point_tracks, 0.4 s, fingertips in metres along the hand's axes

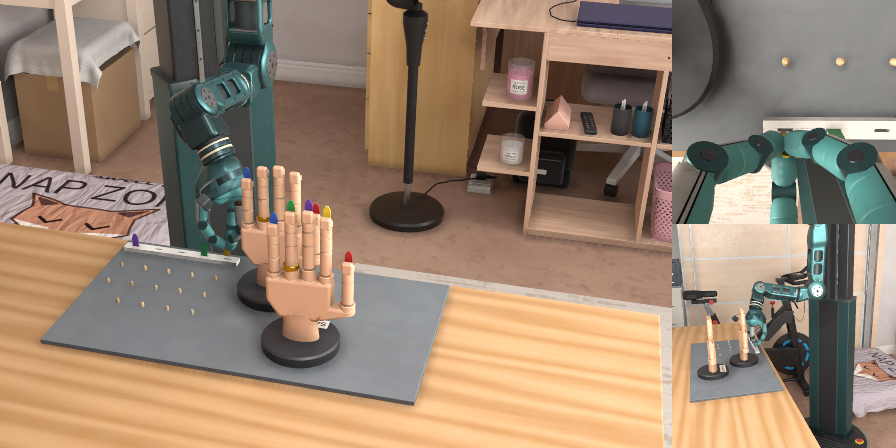R -192 29 1796, -1 88 48, -72 -34 61, 1, tips 0 -8 152, 7 4 153, -9 5 153. Base. Camera 1792, 1 -88 -48
0: (222.4, 178.0, 1.739)
1: (229.5, 241.5, 1.790)
2: (221.7, 237.4, 1.803)
3 thumb: (0.000, -0.008, 0.152)
4 index: (0.007, 0.004, 0.153)
5 middle: (-0.009, 0.005, 0.153)
base: (0.000, 0.000, 0.000)

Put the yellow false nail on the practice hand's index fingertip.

0: (231.7, 141.8, 1.705)
1: (238.4, 207.5, 1.756)
2: (230.8, 203.8, 1.768)
3 thumb: (0.000, -0.004, 0.150)
4 index: (0.002, 0.002, 0.150)
5 middle: (-0.001, 0.000, 0.148)
